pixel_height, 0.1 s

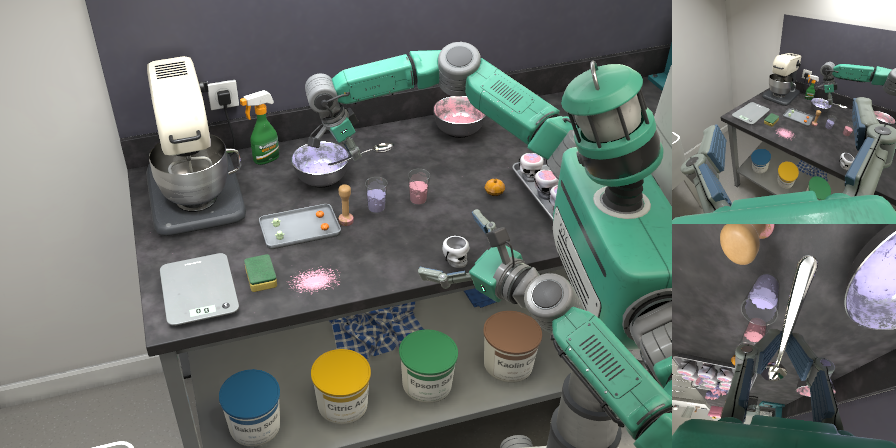R 2 1154 1729, 36 92 14, -37 0 93, 8. L 151 856 1007, -64 7 77, 70 -36 62, 116. Base. Camera 1322, -3 63 78, 100 4 0

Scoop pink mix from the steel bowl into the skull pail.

R354153168500500500492 L447241466500500500500 B442480519
